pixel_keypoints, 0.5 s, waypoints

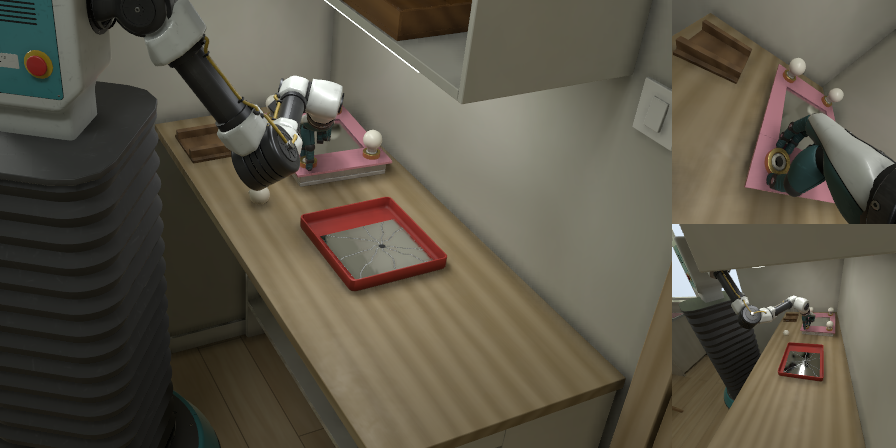R -64 -153 1995, -6 84 55, -15 -55 82, 37, tips 16 14 125, 24 66 124, 5 65 123, -10 43 56, -22 42 51. Base. Camera 1033, 6 -83 -55

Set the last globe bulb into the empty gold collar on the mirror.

R473329500474412494469385506t498492499i500520501m501521502r500498508l500498506 B500500500
